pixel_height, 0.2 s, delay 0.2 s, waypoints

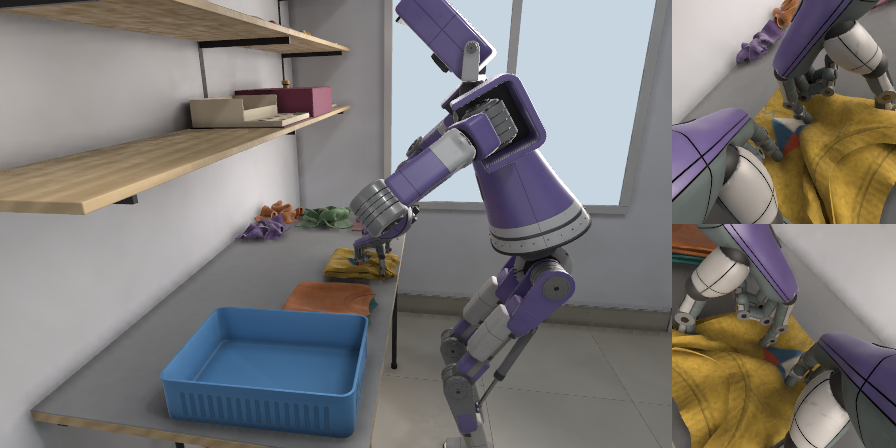R 108 547 1302, -3 100 -1, -96 -3 -26, 49, tips 15 3 125, 15 90 126, 6 43 74, -10 40 66. L 83 547 1203, -2 100 2, 76 3 -65, 52, tips 15 -1 124, 15 -92 126, 6 -43 74, -10 -40 66. Base. Camera 569, -1 32 95, 100 3 0

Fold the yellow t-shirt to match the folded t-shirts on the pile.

R374255021500500500481t501514499i501487499m500500494r500500495 L368268020500501500499t500500500i500500500m500500499r500500499 B500500500
